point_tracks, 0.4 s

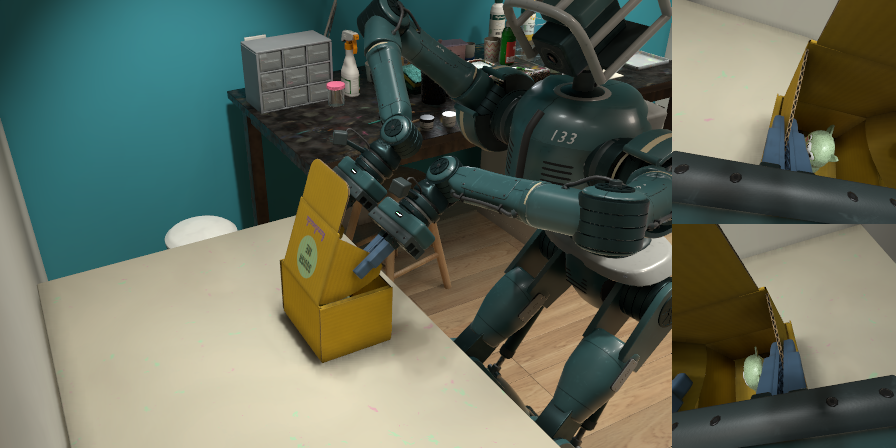R -27 -2 1238, -68 73 5, -41 -44 79, 2. L 39 73 1138, -71 70 -3, -47 -44 76, 2. Base. Camera 794, -3 -87 -50
0: (366.1, 172.6, 1.231)
1: (322.5, 224.6, 1.229)
2: (317.6, 219.1, 1.246)
10: (410.6, 215.8, 1.141)
11: (355.6, 264.0, 1.146)
12: (362.4, 270.7, 1.129)
base: (0.000, 0.000, 0.000)

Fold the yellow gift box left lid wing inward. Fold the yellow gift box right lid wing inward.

0: (379.1, 191.2, 1.269)
1: (329.0, 232.3, 1.246)
2: (324.1, 227.3, 1.262)
10: (424.3, 238.6, 1.172)
11: (362.7, 273.9, 1.160)
12: (368.4, 280.0, 1.144)
